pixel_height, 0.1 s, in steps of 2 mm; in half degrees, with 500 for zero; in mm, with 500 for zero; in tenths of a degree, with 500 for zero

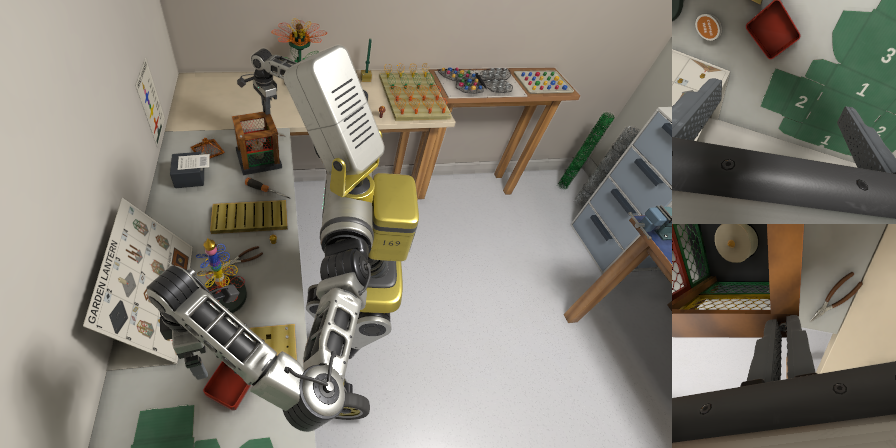R -225 937 1391, 0 100 0, -53 0 84, 8. L -233 785 347, 0 100 0, 29 0 -96, 110. Base. Camera 1925, 4 76 65, 100 -5 0

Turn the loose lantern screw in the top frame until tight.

R265109494499500500508 L198344570 B500500500
